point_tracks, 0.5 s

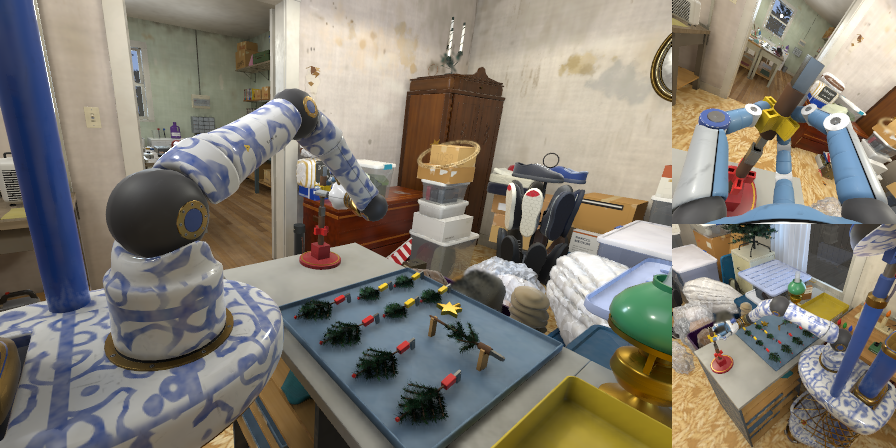R -34 -115 1056, -52 -28 80, 85 -11 51, 22, tips 0 -26 146, 12 8 145, -15 8 145. Base. Camera 456, 5 -95 -29
0: (345.0, 195.4, 0.960)
1: (318.9, 187.7, 1.045)
2: (330.2, 187.0, 1.067)
3: (0.000, -0.026, 0.146)
4: (0.012, 0.008, 0.145)
5: (-0.015, 0.008, 0.145)
base: (0.000, 0.000, 0.000)

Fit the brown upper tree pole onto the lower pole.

0: (344.8, 196.7, 0.963)
1: (320.8, 188.8, 1.052)
2: (328.2, 188.3, 1.066)
3: (0.000, -0.006, 0.138)
4: (-0.007, -0.004, 0.131)
5: (0.005, -0.003, 0.132)
